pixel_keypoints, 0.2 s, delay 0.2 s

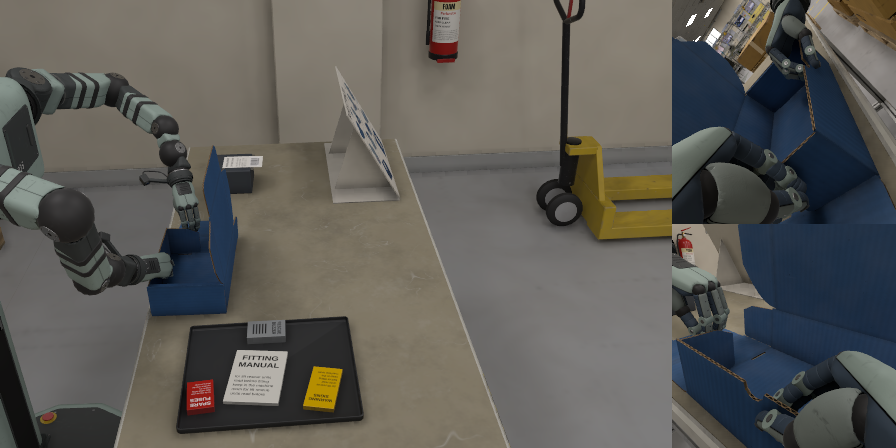R -412 100 1661, -19 23 96, 94 -23 24, 0, tips 18 37 103, 17 46 104, 7 45 104, -10 39 101. L -375 14 1808, 9 94 33, -39 -27 88, 0, tips 13 -37 105, 18 -46 106, 3 -41 105, -10 -42 102. Base. Camera 975, -1 -86 -50

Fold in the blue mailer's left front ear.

R320552503317569503325565503t500534477i500480489m497487493r501497498 L344452476349520476349523475t500496499i500502499m500500500r500500500 B500500500
